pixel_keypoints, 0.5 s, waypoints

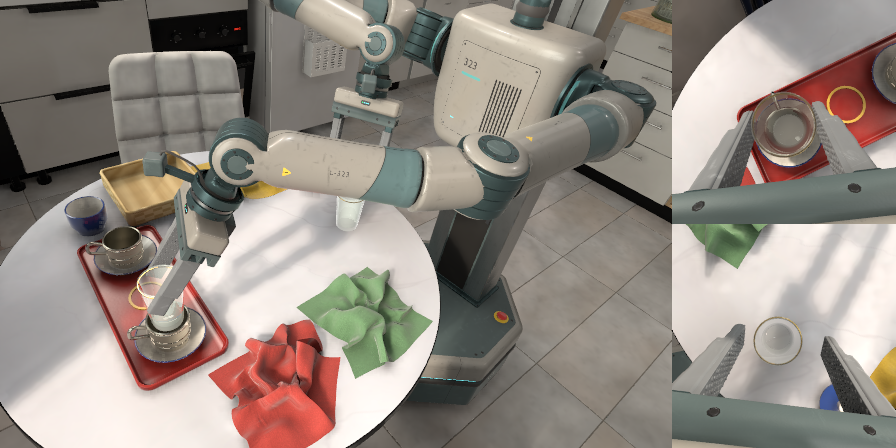R 33 -103 960, -20 89 40, -93 -31 21, 86. L -265 95 685, -56 72 41, -31 -64 70, 63. Camera 1409, 11 -76 -64

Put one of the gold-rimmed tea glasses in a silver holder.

R528340500 L358518514323574511325633516
